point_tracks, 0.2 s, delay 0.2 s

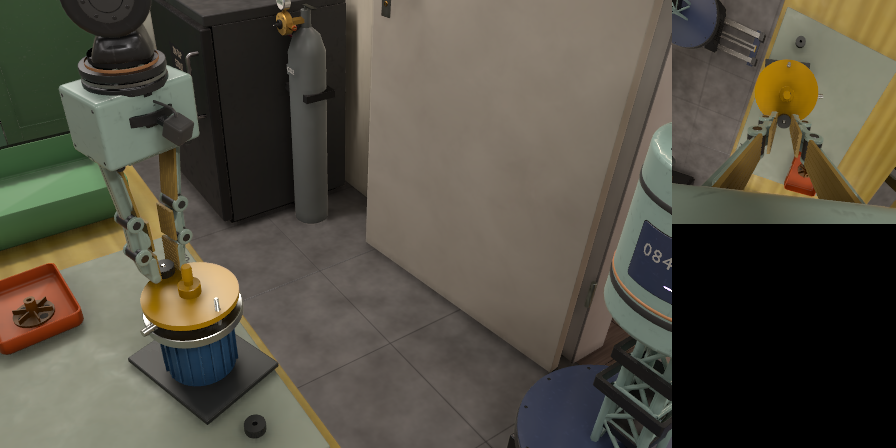R -227 42 805, 0 82 57, -68 42 -61, 25. Camera 671, 0 -82 -57
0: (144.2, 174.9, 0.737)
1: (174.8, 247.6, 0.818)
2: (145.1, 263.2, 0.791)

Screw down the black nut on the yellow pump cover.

0: (143.8, 175.2, 0.736)
1: (174.5, 254.2, 0.807)
2: (145.7, 256.7, 0.802)
